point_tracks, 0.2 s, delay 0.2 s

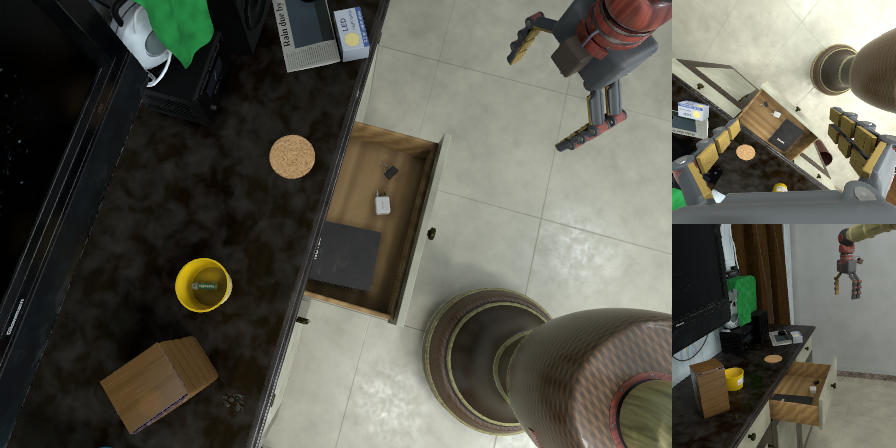R 294 -178 641, 0 18 98, 49 86 -16, 132. Camera 1890, 0 -18 -98
0: (586.0, 52.6, 0.523)
1: (510.7, 56.9, 0.653)
2: (569.9, 143.3, 0.628)

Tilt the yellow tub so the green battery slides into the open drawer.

0: (543.7, 73.8, 0.543)
1: (474.4, 76.9, 0.672)
2: (532.6, 160.1, 0.647)
